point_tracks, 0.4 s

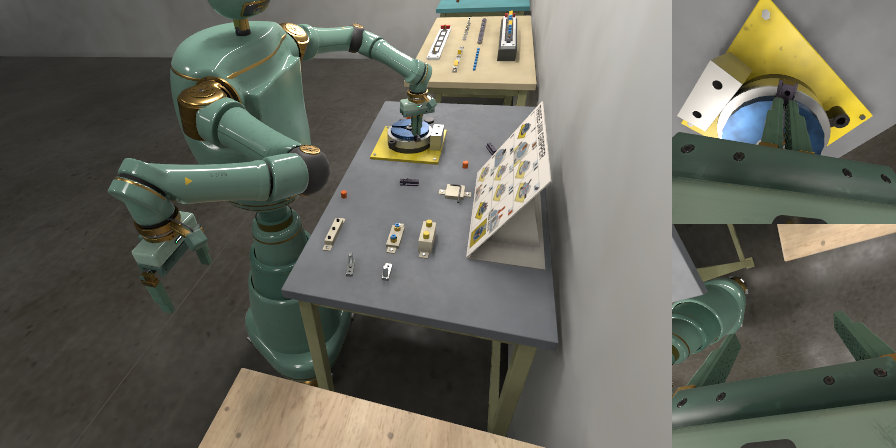R -272 104 758, 10 77 63, -31 62 -72, 110. L 289 -333 1497, 9 77 63, -98 19 -9, 5. Base. Camera 805, -10 -77 -63
0: (162.3, 230.1, 0.682)
1: (205.0, 255.8, 0.804)
2: (164.3, 307.6, 0.711)
10: (416.4, 98.5, 1.421)
11: (412.0, 131.1, 1.495)
12: (418.6, 129.9, 1.498)
base: (0.000, 0.000, 0.000)

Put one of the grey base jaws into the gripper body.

0: (162.3, 230.2, 0.682)
1: (205.0, 255.9, 0.804)
2: (164.3, 307.7, 0.711)
10: (415.4, 97.2, 1.429)
11: (411.6, 129.5, 1.504)
12: (416.9, 128.6, 1.506)
